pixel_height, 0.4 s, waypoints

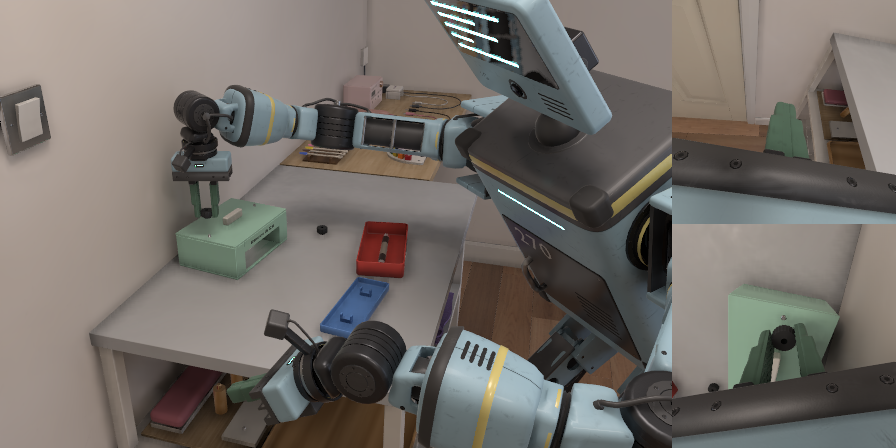R -267 546 1221, 0 100 0, -100 0 2, 24. L -127 559 673, -78 51 36, 42 0 91, 0. Base. Camera 683, 0 43 90, 100 0 0

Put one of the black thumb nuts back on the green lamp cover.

R206209138500447500476 L238391125 B500500500
